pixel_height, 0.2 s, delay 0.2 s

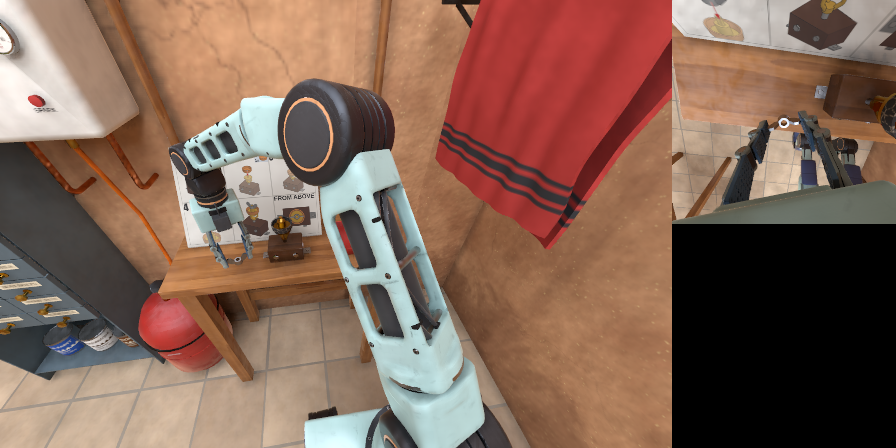R -268 490 435, 1 100 -1, 86 0 51, 52. Base. Camera 558, 0 66 75, 100 0 0

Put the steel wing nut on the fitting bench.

R238264030500500501492
